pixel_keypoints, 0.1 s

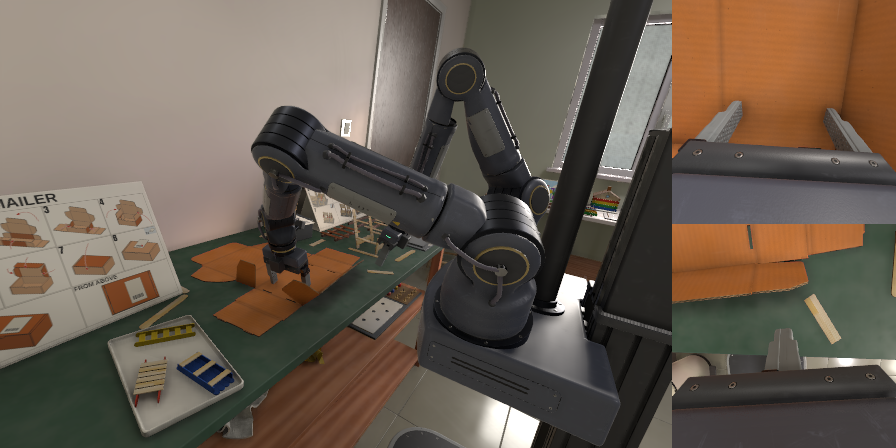R 132 111 990, -35 84 42, 48 -23 84, 0. L -126 166 907, 5 85 53, 87 22 -44, 100. Base. Camera 461, 9 -95 -30

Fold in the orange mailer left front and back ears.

R558515509540566508542562508 L447542501471605500436584500 B500500500
